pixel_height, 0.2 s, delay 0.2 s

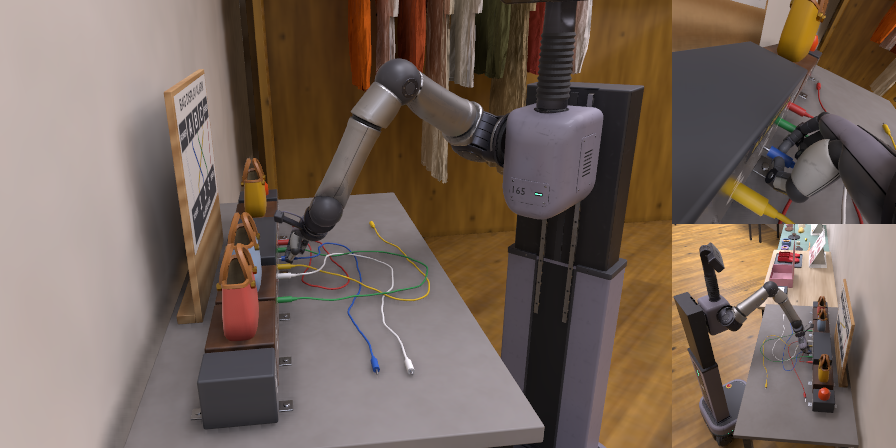R -134 529 1196, -46 89 -3, -7 0 100, 2, tips 14 28 90, 15 47 92, 5 38 53, -9 37 47. Base. Camera 562, -1 35 94, 100 4 0

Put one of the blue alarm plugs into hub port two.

R283260032500500500498t503515492i503486490m500500501r500500500
